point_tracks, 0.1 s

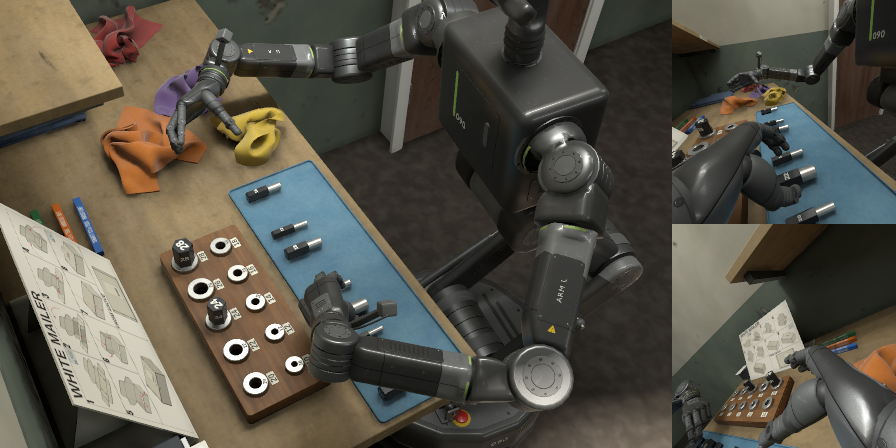R -250 -173 1556, 41 82 -39, -87 24 -42, 96, tips 15 -12 123, 21 106 124, 4 106 125, -13 107 122, -28 104 102. L 17 139 1402, 30 21 93, 47 82 -33, 51, tips 15 -13 124, 24 -80 125, 6 -80 126, -10 -40 66, -22 -39 59. Base. Camera 1227, 3 -65 -76
0: (186.4, 88.4, 1.602)
1: (234.7, 129.4, 1.580)
2: (178.8, 140.7, 1.531)
3: (0.015, -0.012, 0.123)
4: (0.021, 0.106, 0.124)
5: (0.004, 0.106, 0.125)
6: (-0.013, 0.107, 0.122)
7: (-0.028, 0.104, 0.102)
10: (323.3, 293.4, 1.290)
11: (354.3, 319.1, 1.390)
12: (334.9, 284.7, 1.413)
13: (0.015, -0.013, 0.124)
14: (0.024, -0.080, 0.125)
15: (0.006, -0.080, 0.126)
16: (-0.010, -0.040, 0.066)
17: (-0.022, -0.039, 0.059)
base: (0.000, 0.000, 0.000)

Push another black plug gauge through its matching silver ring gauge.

0: (186.4, 88.4, 1.603)
1: (234.7, 129.3, 1.580)
2: (178.8, 140.6, 1.531)
10: (324.6, 295.2, 1.294)
11: (356.0, 320.4, 1.394)
12: (336.5, 286.0, 1.418)
13: (0.015, -0.014, 0.124)
17: (-0.021, -0.040, 0.059)
